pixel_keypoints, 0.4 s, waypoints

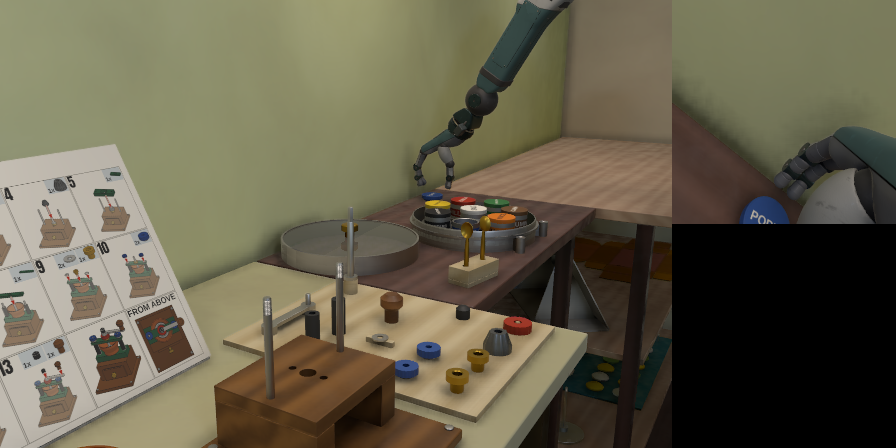R 247 -105 1707, 1 97 25, -78 -15 61, 61, tips 15 9 124, 23 84 125, 6 84 125. Base. Camera 1250, -1 -97 -26

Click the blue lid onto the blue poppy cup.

R597372510608445512583440509t500500500i500500500m500500500 B500500500
